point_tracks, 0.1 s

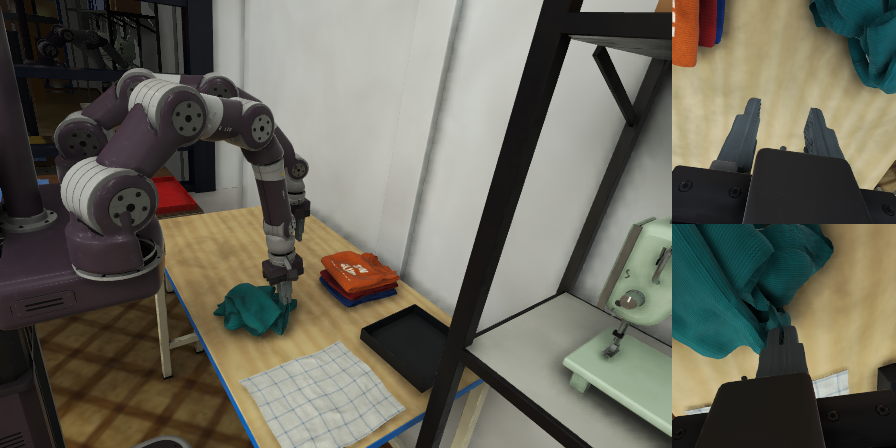R -136 198 1052, 0 88 48, 83 -27 49, 2. L -137 42 1179, -10 90 42, -82 16 -54, 43. Base. Camera 711, 11 -91 -41
0: (281.3, 259.3, 0.995)
1: (280.6, 298.1, 1.046)
2: (288.0, 295.1, 1.057)
10: (291.9, 199.9, 1.129)
11: (280.2, 238.8, 1.161)
12: (298.8, 235.1, 1.196)
base: (0.000, 0.000, 0.000)

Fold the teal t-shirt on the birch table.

0: (282.5, 257.9, 0.993)
1: (282.2, 296.6, 1.046)
2: (288.9, 293.9, 1.056)
10: (291.8, 199.9, 1.128)
11: (280.1, 238.8, 1.161)
12: (298.7, 235.1, 1.195)
